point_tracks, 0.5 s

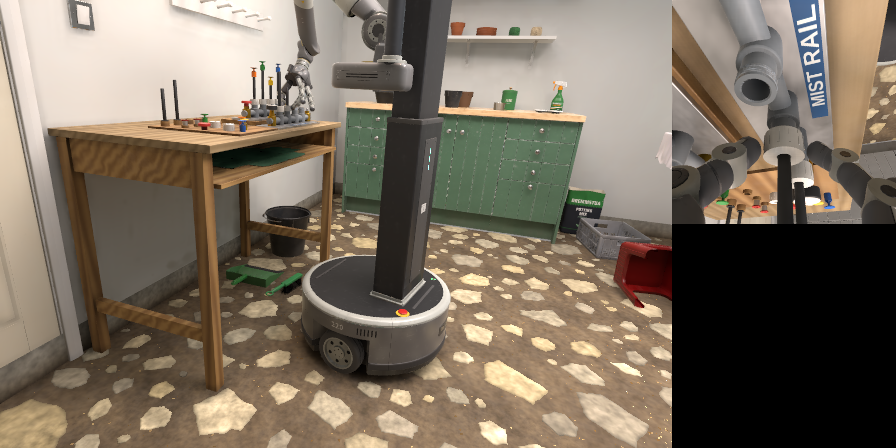R -204 -509 1705, -31 94 -12, 80 19 -57, 42, tips 0 -34 176, 30 112 167, 0 32 178, -30 108 169. Base. Camera 999, 5 -95 -32
0: (296.3, 78.5, 1.720)
1: (282.0, 103.6, 1.723)
2: (292.6, 103.9, 1.688)
3: (0.000, -0.034, 0.176)
4: (0.030, 0.112, 0.167)
5: (0.000, 0.032, 0.178)
6: (-0.030, 0.108, 0.169)
base: (0.000, 0.000, 0.000)

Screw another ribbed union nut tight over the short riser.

0: (283.5, 78.1, 1.726)
1: (278.9, 103.9, 1.699)
2: (293.5, 103.7, 1.712)
4: (0.030, 0.123, 0.158)
6: (-0.030, 0.124, 0.157)
